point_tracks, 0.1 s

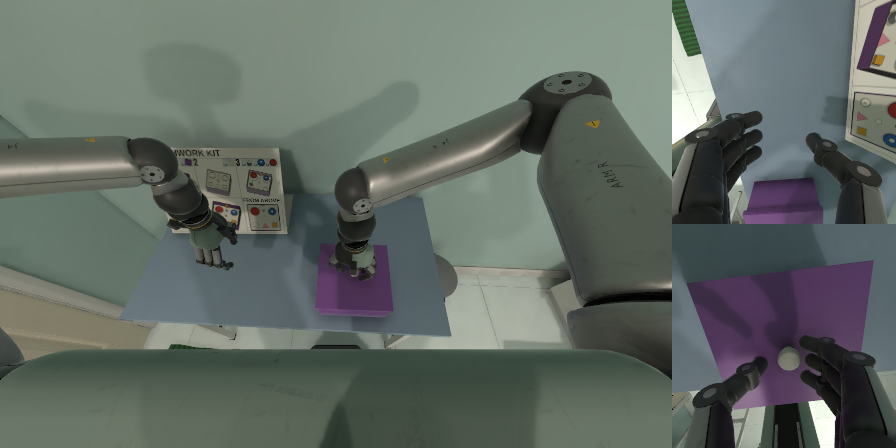R 45 124 635, 3 55 83, 100 4 -6, 42, tips 0 -28 145, 23 26 146, 0 32 146, -23 26 146. L -300 75 634, 1 56 83, 21 -81 55, 49, tips 0 34 145, 23 -33 146, 0 -33 147, -23 -33 147. Base. Head 0 56. Camera 1506, 0 -56 -83
0: (352.9, 247.5, 0.536)
1: (340.2, 267.2, 0.637)
2: (362.6, 268.4, 0.634)
3: (0.000, -0.028, 0.145)
4: (0.023, 0.026, 0.146)
5: (0.000, 0.032, 0.146)
6: (-0.023, 0.026, 0.146)
10: (205.6, 226.2, 0.535)
11: (232.0, 239.4, 0.653)
12: (220.1, 261.4, 0.615)
13: (0.000, 0.034, 0.145)
14: (0.023, -0.033, 0.146)
15: (0.000, -0.033, 0.147)
16: (-0.023, -0.033, 0.147)
base: (0.000, 0.000, 0.000)
head: (0.000, 0.977)

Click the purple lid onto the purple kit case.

0: (359.0, 239.7, 0.503)
1: (341.3, 261.6, 0.606)
2: (371.7, 263.1, 0.601)
3: (0.000, -0.039, 0.145)
4: (0.023, 0.037, 0.146)
5: (0.000, 0.041, 0.146)
6: (-0.023, 0.037, 0.146)
10: (205.5, 226.3, 0.534)
11: (232.0, 239.4, 0.653)
12: (220.0, 261.6, 0.614)
15: (0.000, -0.032, 0.147)
16: (-0.023, -0.032, 0.147)
